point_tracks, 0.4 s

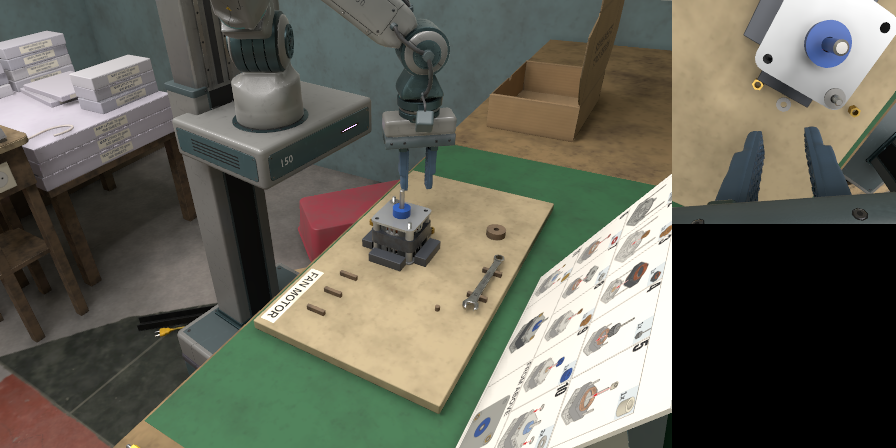R 137 -73 892, 5 83 55, -100 6 -1, 30. Camera 545, -5 -83 -55
0: (418.0, 113.4, 0.826)
1: (430.0, 179.4, 0.892)
2: (400.7, 181.2, 0.891)

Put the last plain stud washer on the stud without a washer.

0: (417.9, 136.7, 0.849)
1: (430.1, 202.2, 0.907)
2: (401.9, 198.2, 0.923)
